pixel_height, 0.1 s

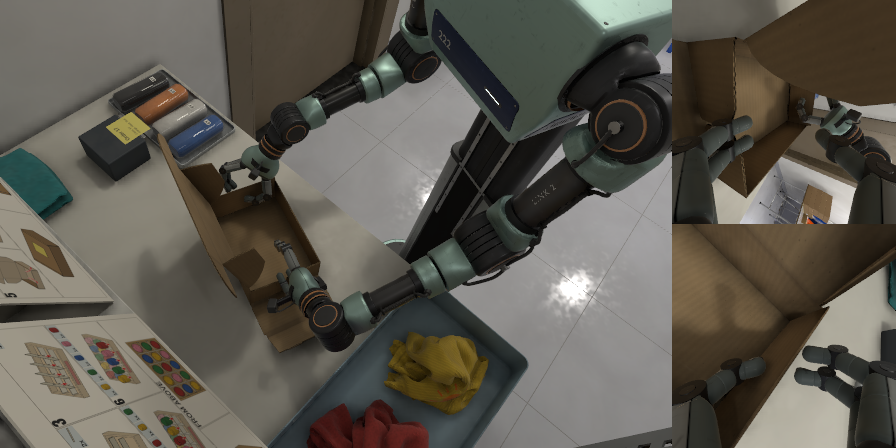R -116 1022 668, -50 80 -33, -86 -41 31, 31, tips 0 -27 130, 12 25 130, -12 17 128. L 4 972 474, -42 47 78, -22 -88 42, 67, tips 0 43 142, 12 -41 144, -12 -41 143. Base. Camera 1080, 11 86 51, 99 -12 0

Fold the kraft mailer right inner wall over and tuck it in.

R234194062507496513511t500496500i500505500m500509502 L282261102501500500511t500500500i500488500m500490500 B500500500
